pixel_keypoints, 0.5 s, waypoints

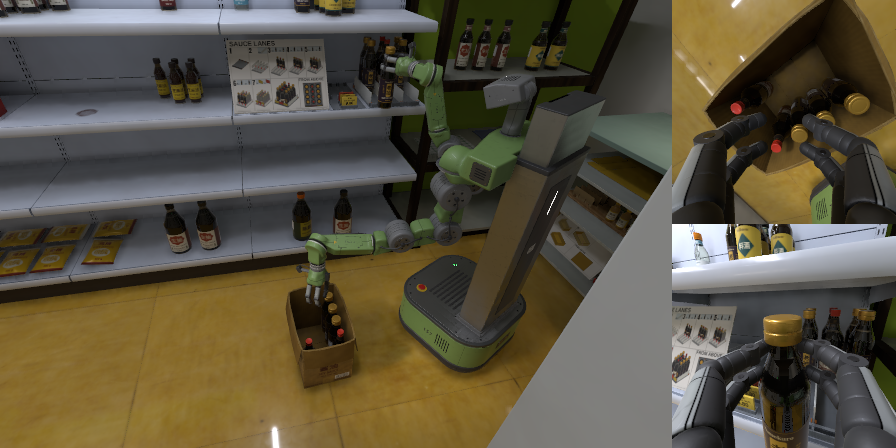R 224 -682 1506, -50 -54 68, 86 -29 42, 23, tips 18 -20 144, 18 20 145, -18 31 146, -18 -31 146. L -74 299 1460, -2 88 48, 38 -44 82, 39, tips 18 28 146, 18 -27 147, -18 -27 146, -18 27 147. Base. Camera 1489, 3 -80 -60

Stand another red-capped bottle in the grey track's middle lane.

R571265499550254501556254497t500527487i500460477m500449472r500551472 L475611469476641470478658457t500500500i500500500m500500500r500500500 B500500500
